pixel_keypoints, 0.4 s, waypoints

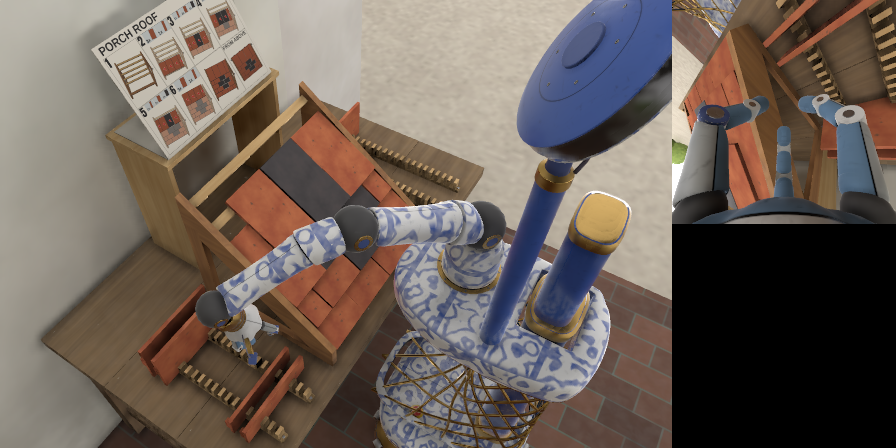R -187 256 1399, 23 34 91, -97 -3 26, 40, tips 0 -28 146, 24 14 147, -24 14 146. Base. Camera 2173, -1 -63 -78

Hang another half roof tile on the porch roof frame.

R416711511435752498412731503t500500500i500501500m500501500 B500500500
